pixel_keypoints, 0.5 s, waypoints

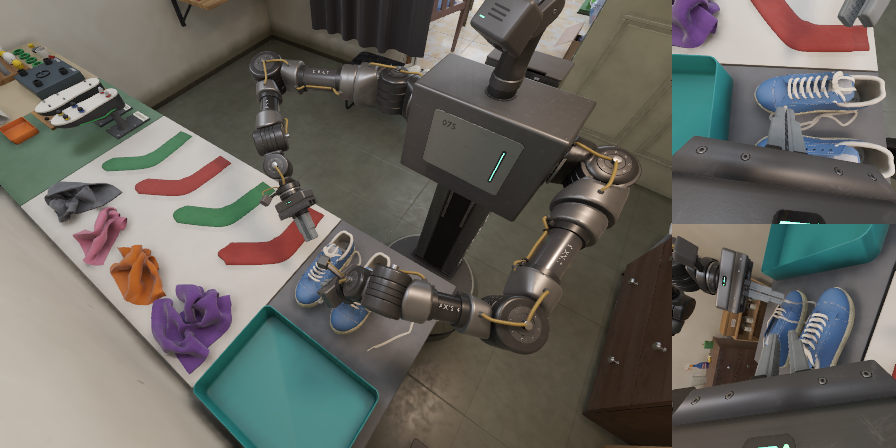R -70 33 867, 43 90 0, -75 35 56, 14. L -26 162 837, -42 15 89, 72 -54 43, 1. Base. Camera 920, -4 -56 -83

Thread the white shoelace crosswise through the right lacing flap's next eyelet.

R455458499 L512607528497590528495595536 B500500500
